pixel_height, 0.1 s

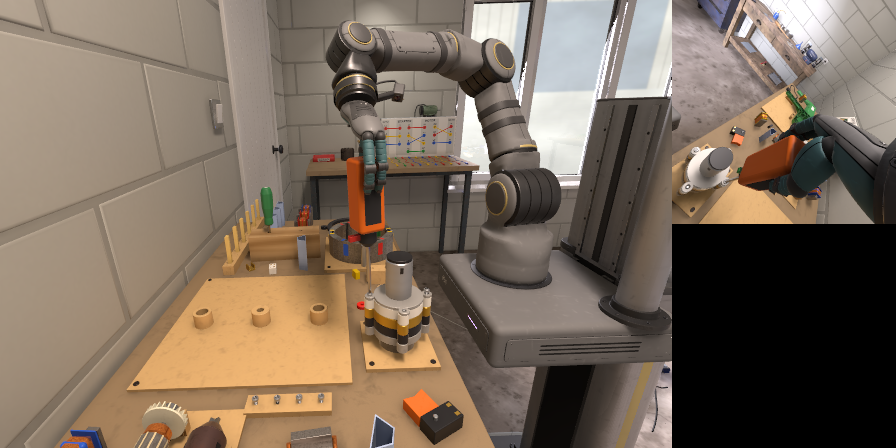R 46 103 474, 0 100 -1, 8 -1 -100, 34, tips 2 14 103, 21 58 105, 5 63 105. Base. Camera 383, -1 33 94, 100 3 0

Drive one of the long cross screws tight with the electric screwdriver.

R368183277501503500485t523545480i497482494m499475489
